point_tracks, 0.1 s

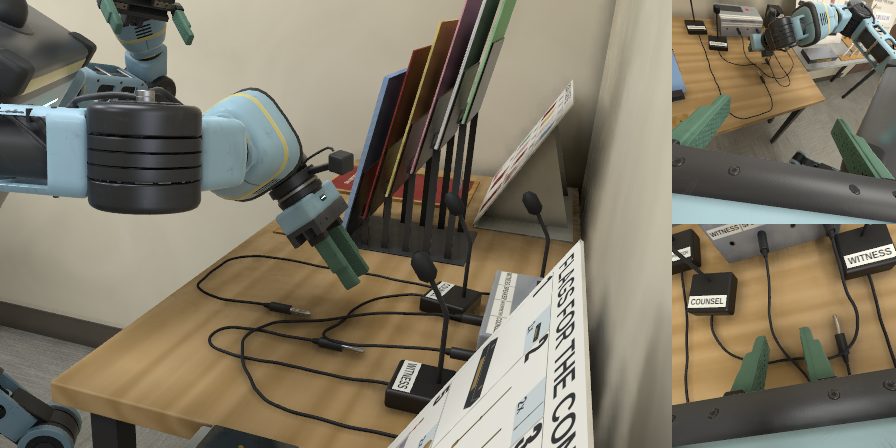R 24 65 902, 56 83 9, -31 31 -90, 34. L -297 -315 1102, 43 73 -52, -78 2 -62, 110. Camera 434, 6 -94 -33
0: (302.4, 196.9, 0.892)
1: (358.7, 264.1, 0.926)
2: (346.9, 279.2, 0.878)
10: (132.4, -10.9, 1.165)
11: (113.3, 23.3, 1.062)
12: (189.4, 35.8, 1.142)

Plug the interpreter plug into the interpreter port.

0: (265.1, 191.4, 0.903)
1: (321.5, 258.4, 0.938)
2: (307.9, 272.9, 0.890)
10: (132.5, -11.0, 1.165)
11: (113.5, 23.3, 1.062)
12: (189.5, 35.7, 1.142)
